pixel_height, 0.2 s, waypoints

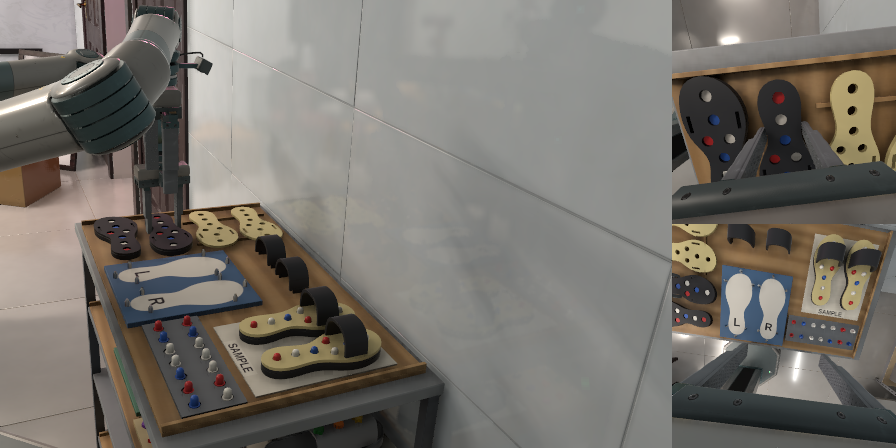R -292 409 1192, 0 100 0, 45 0 -89, 128. L -395 699 1629, 0 100 0, 87 0 49, 63. Base. Camera 726, 3 38 93, 100 -7 0

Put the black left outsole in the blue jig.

R160173318500500500500 L162219048500489500490 B500500500
